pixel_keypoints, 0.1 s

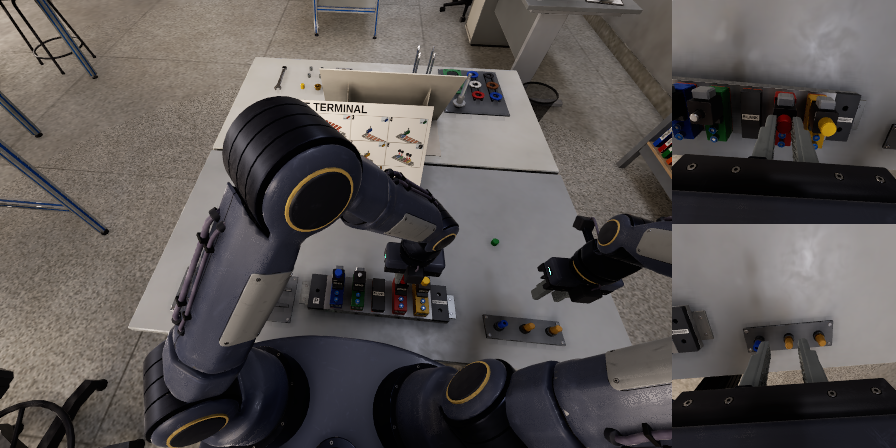R 445 148 624, 1 55 83, 99 8 -6, 32. L 155 124 676, 0 55 83, 99 9 -5, 17. Base. Head 6 57. Camera 737, 0 -55 -84

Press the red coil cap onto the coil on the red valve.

R749568500 L577544503571581503561579502
